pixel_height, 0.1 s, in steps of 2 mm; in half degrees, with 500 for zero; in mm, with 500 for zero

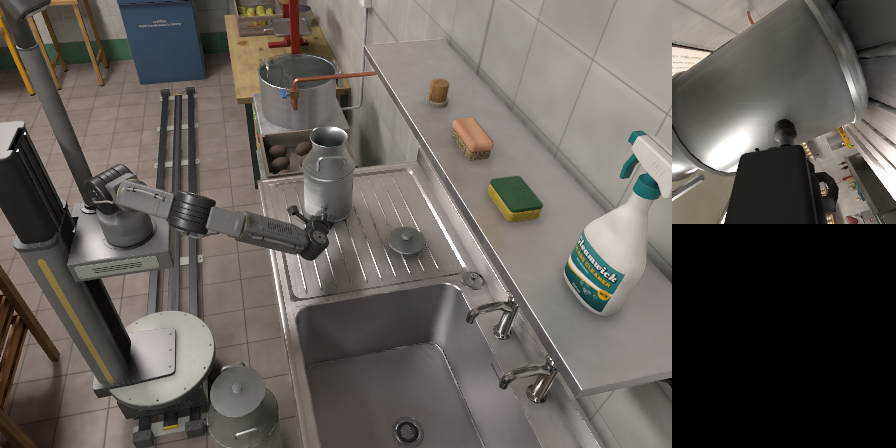R -18 1019 1175, 16 10 98, -27 96 -5, 0. Camera 1992, 1 68 73, 100 -2 0

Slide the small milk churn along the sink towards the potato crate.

R324204487500500500540
